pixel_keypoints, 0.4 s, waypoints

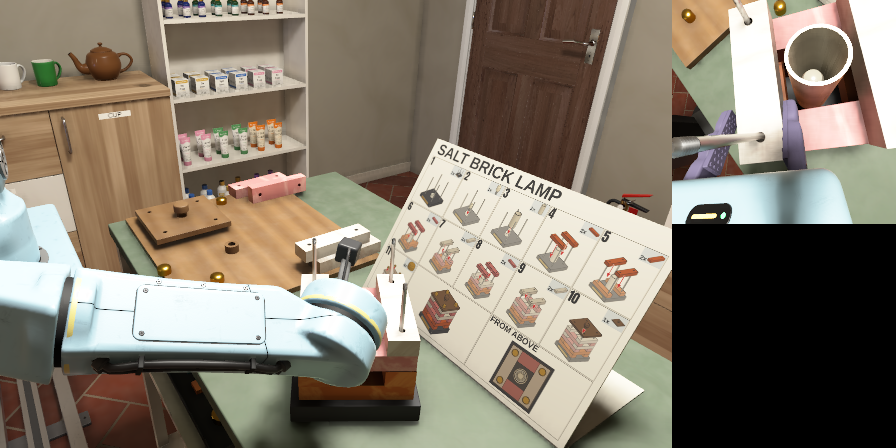R -7 133 661, -3 17 98, 100 0 3, 49. Base. Camera 544, 2 -89 -46

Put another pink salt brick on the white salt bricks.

R495621410467623427524624426 B500500500
